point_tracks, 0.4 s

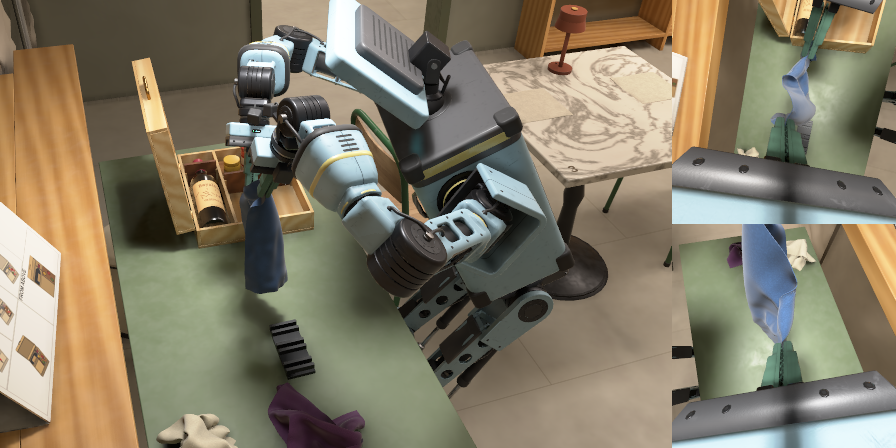R -179 -88 1557, -6 100 6, -94 -4 -33, 2. L -136 -65 1406, -39 57 73, 90 7 42, 2. Base. Camera 1192, 3 -78 -62
0: (253.3, 124.2, 1.549)
1: (255.4, 181.5, 1.560)
2: (245.1, 180.9, 1.553)
10: (285.0, 148.7, 1.318)
11: (269.3, 189.4, 1.410)
12: (258.5, 188.4, 1.401)
base: (0.000, 0.000, 0.000)

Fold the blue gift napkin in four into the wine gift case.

0: (252.3, 141.8, 1.580)
1: (259.4, 197.0, 1.566)
2: (247.6, 196.8, 1.560)
10: (284.5, 130.4, 1.305)
11: (269.1, 176.1, 1.392)
12: (257.2, 174.7, 1.382)
